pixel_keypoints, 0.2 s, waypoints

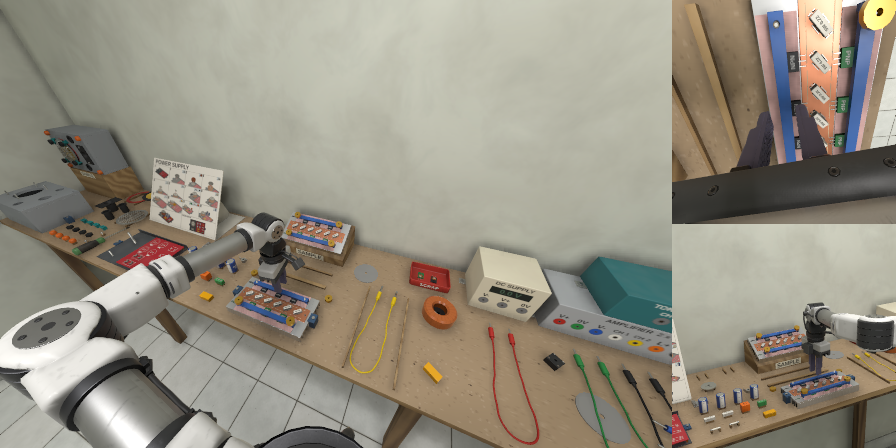R -173 189 701, 0 81 59, -25 57 -78, 26. Base. Camera 637, 0 -81 -59

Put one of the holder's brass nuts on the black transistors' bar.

R453540479457573487457594474 B500500500
